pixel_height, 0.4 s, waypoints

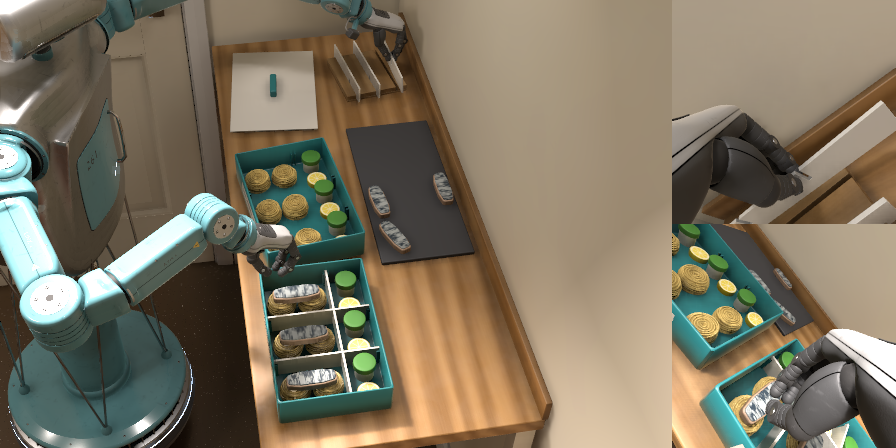R -113 1269 1129, 0 100 0, 88 0 47, 5, tips 16 40 121, 21 58 123, 4 61 124. L 135 1306 1844, 13 99 4, -94 13 -31, 0, tips 15 -40 125, 22 -51 126, 7 -54 125. Base. Camera 1386, 0 71 70, 100 0 0

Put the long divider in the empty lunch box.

R271269117500500500517t499489503i500508502m500503502 L383059106501501495501t509449463i496533478m499517490 B500500500
